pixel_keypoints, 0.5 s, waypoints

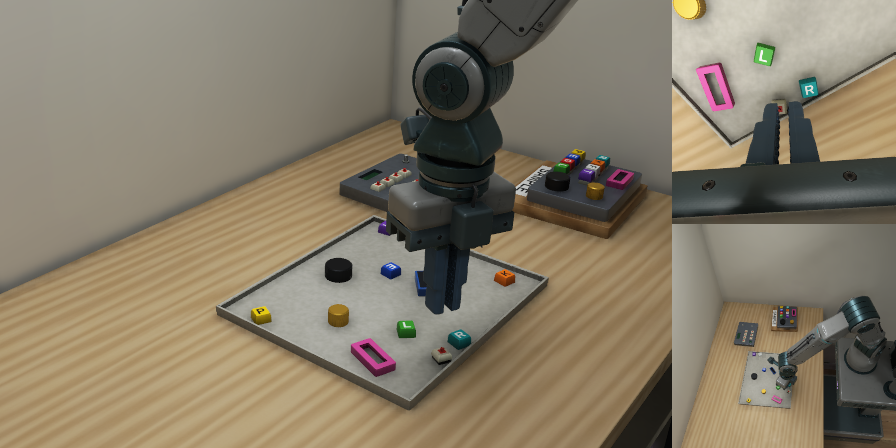R 105 72 814, -2 89 45, 91 -17 38, 8. Base. Camera 1318, 2 -89 -45

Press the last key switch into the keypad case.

R617460481592633481621623483 B500500500
